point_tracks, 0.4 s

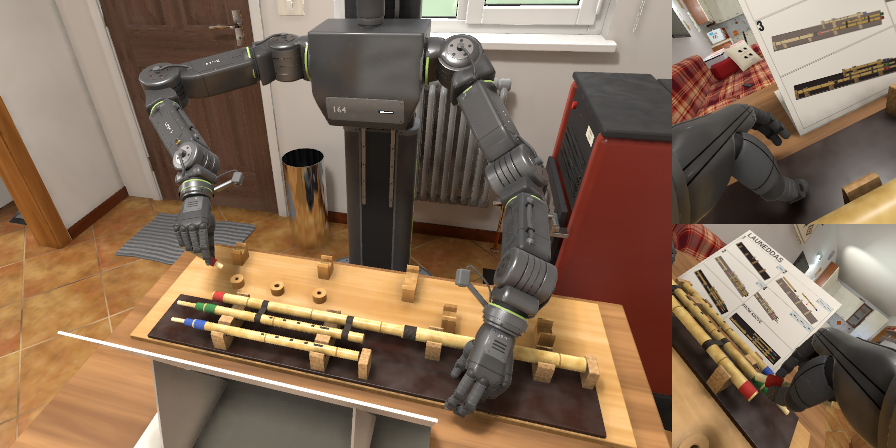R -238 63 814, 15 97 20, 3 20 -98, 4, tips 13 26 105, 14 49 105, 5 37 55, -8 35 49, -18 34 44. L 183 252 665, -35 77 54, 28 -46 84, 52, tips 13 -7 104, 20 -71 105, 5 -71 105, -8 -34 55, -18 -33 50. Base. Camera 632, -4 -82 -57
0: (194.1, 193.9, 0.790)
1: (209.6, 255.0, 0.826)
2: (206.3, 258.6, 0.802)
3: (0.013, 0.026, 0.105)
4: (0.014, 0.049, 0.105)
5: (0.005, 0.037, 0.055)
6: (-0.008, 0.035, 0.049)
7: (-0.018, 0.034, 0.044)
10: (498.0, 339.0, 0.601)
11: (455.5, 370.3, 0.695)
12: (453.4, 407.0, 0.635)
13: (0.013, -0.007, 0.104)
14: (0.020, -0.071, 0.105)
15: (0.005, -0.071, 0.105)
16: (-0.008, -0.034, 0.055)
17: (-0.018, -0.033, 0.050)
base: (0.000, 0.000, 0.000)

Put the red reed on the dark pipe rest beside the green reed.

0: (159.2, 214.3, 0.816)
1: (190.8, 269.8, 0.837)
2: (185.6, 272.7, 0.818)
3: (0.013, 0.032, 0.103)
4: (0.014, 0.044, 0.103)
10: (495.8, 342.9, 0.608)
11: (454.2, 373.7, 0.702)
12: (452.0, 411.1, 0.640)
13: (0.006, -0.005, 0.105)
